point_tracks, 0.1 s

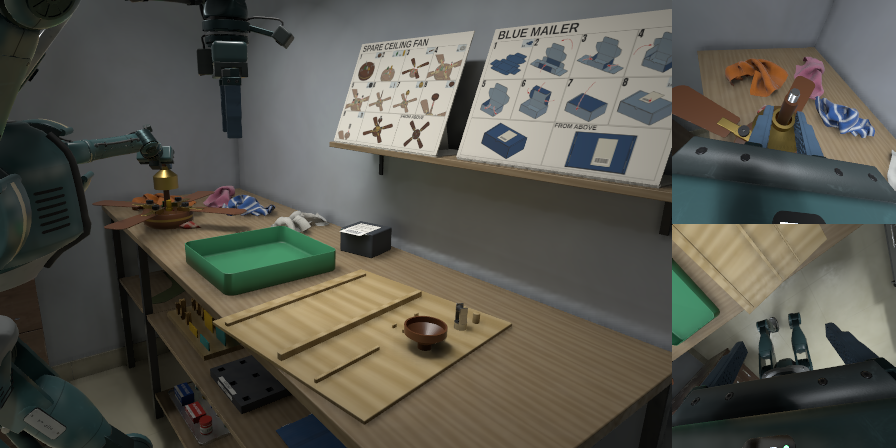R -162 -151 747, -1 96 27, 27 26 -93, 110. L -610 -207 1703, -6 24 97, 100 -3 7, 30. Base. Camera 477, 1 -96 -26
0: (226.4, 44.0, 0.715)
1: (227.7, 123.4, 0.807)
2: (233.8, 129.3, 0.686)
10: (152.7, 151.6, 1.587)
11: (170.1, 164.5, 1.705)
12: (155.8, 164.8, 1.701)
base: (0.000, 0.000, 0.000)

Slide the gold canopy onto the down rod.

0: (226.5, 44.2, 0.714)
1: (227.8, 123.5, 0.807)
2: (233.9, 129.5, 0.686)
10: (152.8, 154.0, 1.588)
11: (165.9, 166.9, 1.705)
12: (160.2, 167.0, 1.703)
